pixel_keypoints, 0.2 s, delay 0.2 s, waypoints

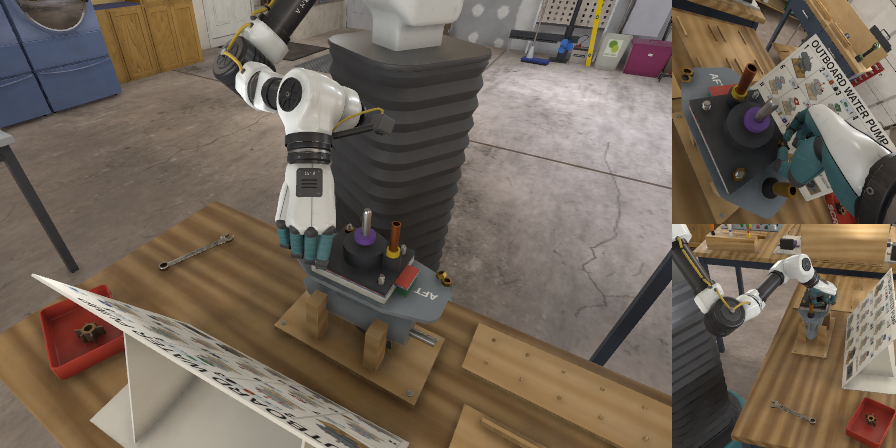R -22 50 543, -1 79 61, 1 61 -79, 2, tips 17 34 106, 18 59 107, 7 43 74, -10 40 66, -21 39 59. Base. Camera 562, 1 -79 -61

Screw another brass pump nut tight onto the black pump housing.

R484444505489543499482552511t500503498i502495497m500500499r500500498l501500498 B500500500
